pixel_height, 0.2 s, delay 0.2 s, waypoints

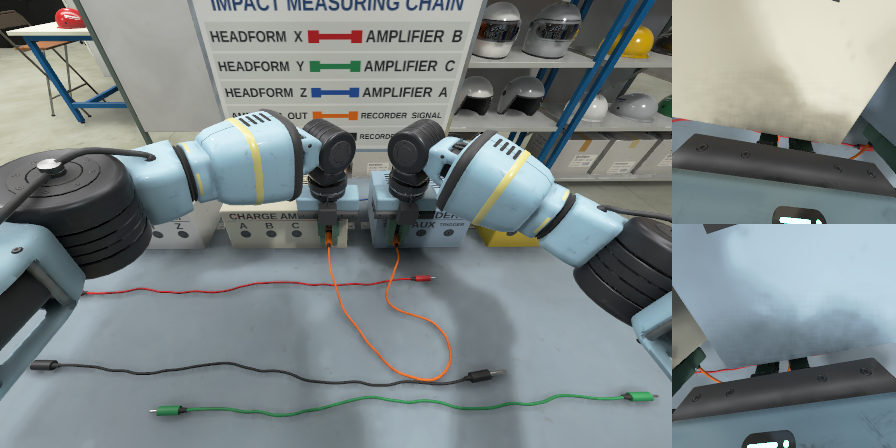R 125 415 398, -1 100 -1, 100 1 2, 14. L -15 415 396, 0 100 -2, 100 0 0, 14. Base. Head 0 44. Camera 470, 0 69 73, 100 0 0

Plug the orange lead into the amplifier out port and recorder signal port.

R393234053501500500487 L328234054502500500486 B500500500 E498500
